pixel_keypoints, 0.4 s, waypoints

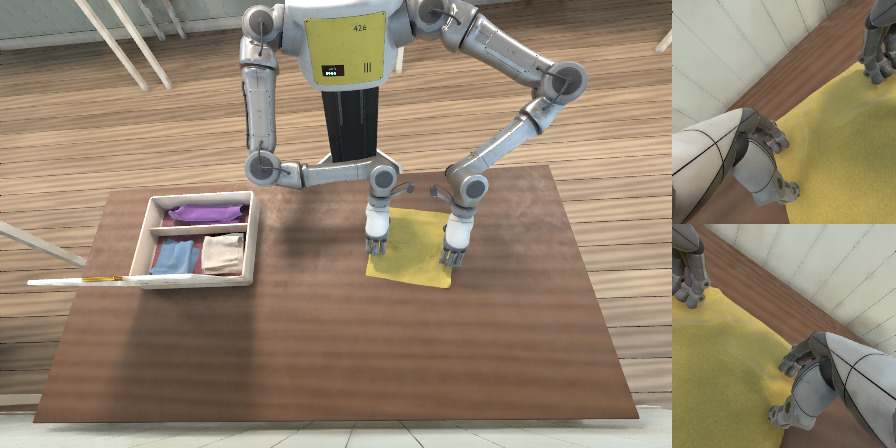R 141 53 1055, 9 44 89, -18 89 -42, 53, tips 13 16 134, 25 85 135, 6 86 135, -11 85 132. L 336 79 1023, 9 44 89, 19 -89 42, 53, tips 13 -16 134, 25 -85 135, 6 -85 135, -11 -86 131. Base. Camera 999, -9 -44 -89

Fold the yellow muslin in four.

R544499505544511502542538506t500500500i500499500m500499500r500500500 L616514505608520506607556503t500500500i500500500m500500500r500500500 B500500500
